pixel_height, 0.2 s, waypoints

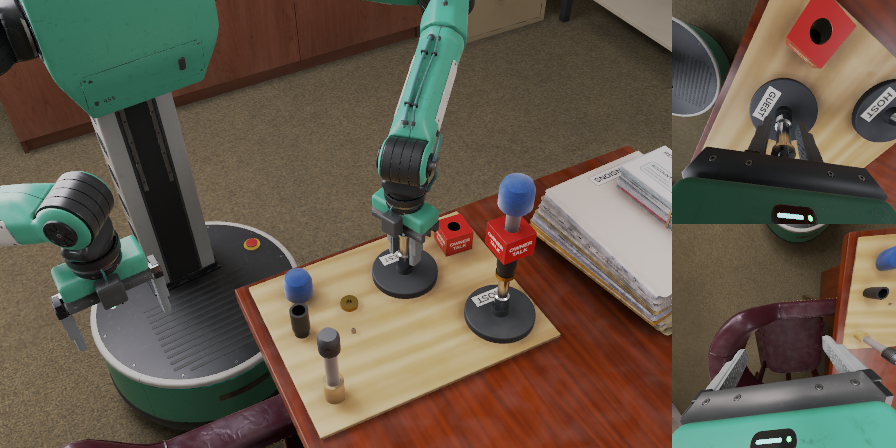R -342 788 635, 0 100 0, 86 0 50, 110. L 62 967 911, 0 100 0, 72 0 -69, 36. Camera 1036, -4 70 71, 100 6 0

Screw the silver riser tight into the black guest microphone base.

R122320247 L404251068500445500500
